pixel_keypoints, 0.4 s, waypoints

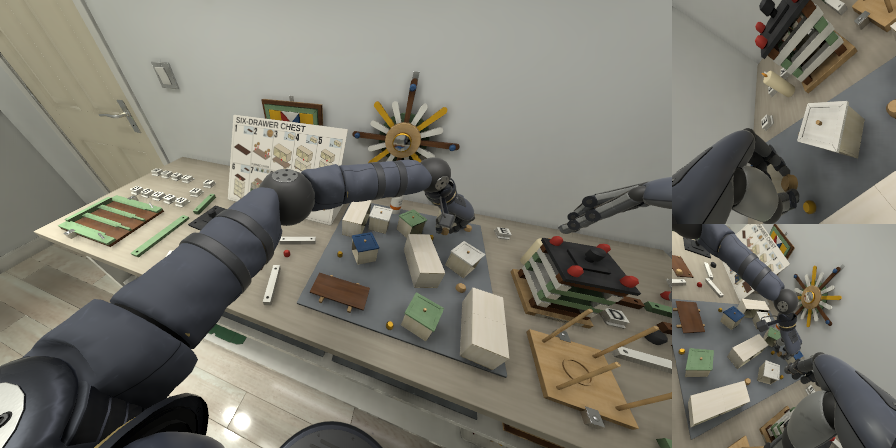R 357 40 282, 0 75 67, -28 -64 72, 96, tips 15 -12 123, 21 106 124, 4 106 125, -13 107 122, -28 104 102. L 311 17 631, 1 55 84, -100 -2 2, 8, tips 15 -30 125, 15 -62 126, 7 -44 65, -9 -40 58, -21 -40 52. Base. Head 19 42. Camera 498, 0 -75 -66

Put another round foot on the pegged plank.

R876415499843604499732500500t500500500r500500500 L596434465575480469582480471t501491498i501509498m500499498r500499500l500499499 B500500500 E500500
